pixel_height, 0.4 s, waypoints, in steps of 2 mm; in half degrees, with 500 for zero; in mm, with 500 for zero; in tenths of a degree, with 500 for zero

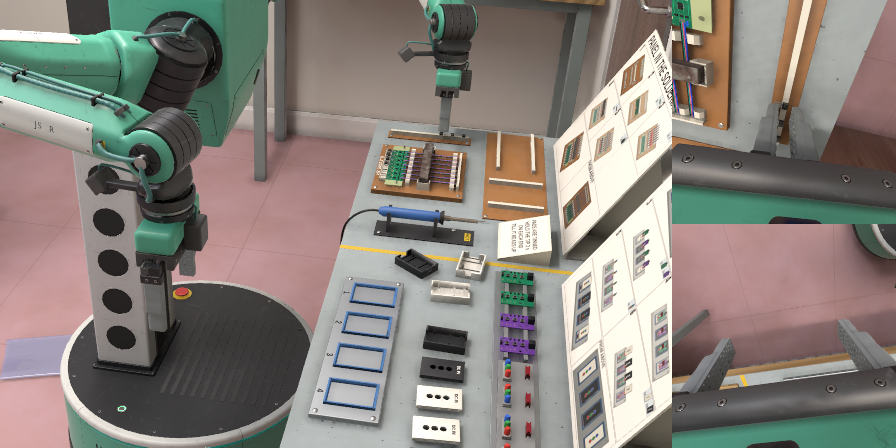R -183 693 961, 0 100 0, 16 0 99, 110. L 248 805 1730, -1 99 -11, 15 11 98, 13. Base. Camera 1621, 2 52 85, 100 -3 0

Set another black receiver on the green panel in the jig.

R172292464500500500500 L443127403500504500500 B500500500
